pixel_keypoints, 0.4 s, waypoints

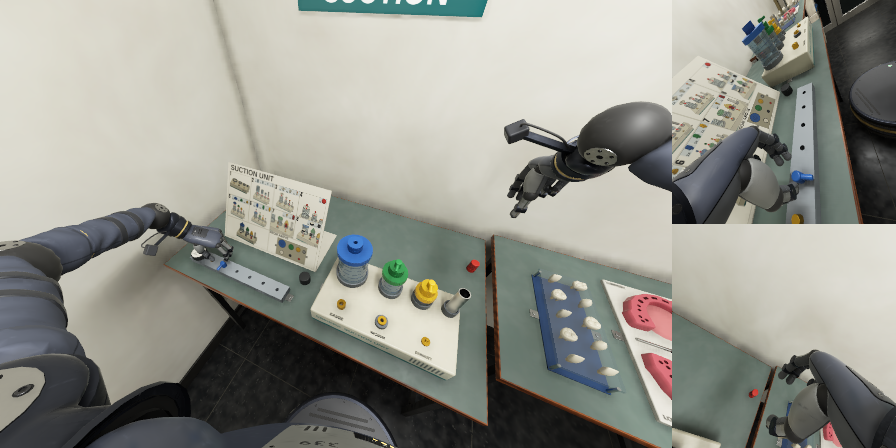R 390 -47 484, 0 68 73, 51 -63 59, 52, tips 15 13 124, 24 80 126, 7 80 125, -10 40 66, -21 39 60. L -399 114 762, 0 68 73, -100 8 -7, 30, tips 15 -24 125, 24 -70 125, 6 -70 125, -10 -41 66, -22 -39 60. Base. Camera 1471, 0 -68 -73

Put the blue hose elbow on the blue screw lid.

R718390500677482496679452504t500501501i500500500m500500500r500500500l500500500 L372525537378558533395556533t500501500i500500500m500500500r500500499l500500499 B500500500
